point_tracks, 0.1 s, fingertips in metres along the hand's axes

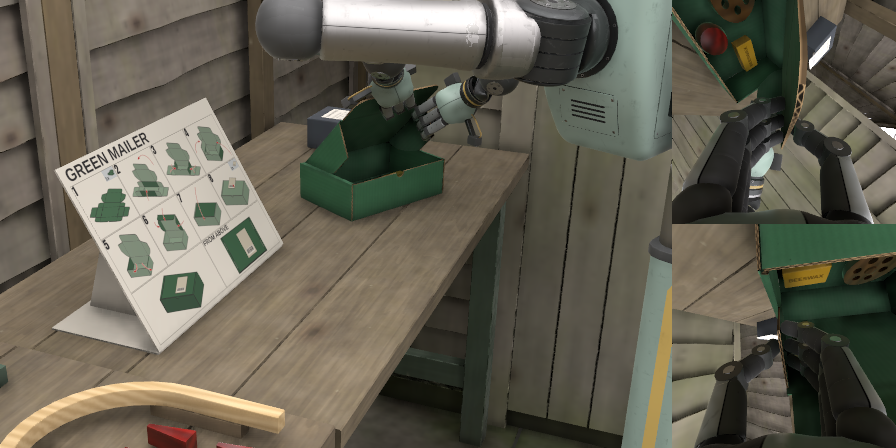R 190 -206 1919, -51 32 80, -78 21 -58, 1, tips 0 -12 145, 23 6 146, 0 7 147, -23 8 146. L 109 -244 1788, 11 18 98, -43 -88 21, 0, tips 0 10 144, 23 -6 146, 0 -5 147, -23 -5 145. Base. Camera 702, 1 -92 -39
0: (461.6, 100.0, 1.824)
1: (429.7, 123.8, 1.926)
2: (422.3, 125.3, 1.913)
3 thumb: (0.000, -0.012, 0.145)
4 index: (0.023, 0.006, 0.146)
5 middle: (0.000, 0.007, 0.147)
6 ring: (-0.023, 0.008, 0.146)
10: (387.5, 77.4, 1.670)
11: (388.7, 93.5, 1.790)
12: (393.3, 102.3, 1.786)
13 thumb: (0.000, 0.010, 0.144)
14 index: (0.023, -0.006, 0.146)
15 middle: (0.000, -0.005, 0.147)
16 ring: (-0.023, -0.005, 0.145)
base: (0.000, 0.000, 0.000)

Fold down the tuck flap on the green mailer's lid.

0: (461.6, 100.1, 1.824)
1: (431.2, 123.7, 1.928)
2: (421.0, 125.7, 1.911)
3 thumb: (0.000, -0.018, 0.144)
4 index: (0.023, 0.012, 0.146)
5 middle: (0.000, 0.013, 0.146)
6 ring: (-0.023, 0.014, 0.146)
10: (387.4, 77.2, 1.670)
11: (388.7, 93.3, 1.790)
12: (393.2, 102.1, 1.785)
13 thumb: (0.000, -0.013, 0.131)
14 index: (0.023, 0.008, 0.140)
15 middle: (0.000, 0.010, 0.139)
16 ring: (-0.023, 0.004, 0.140)
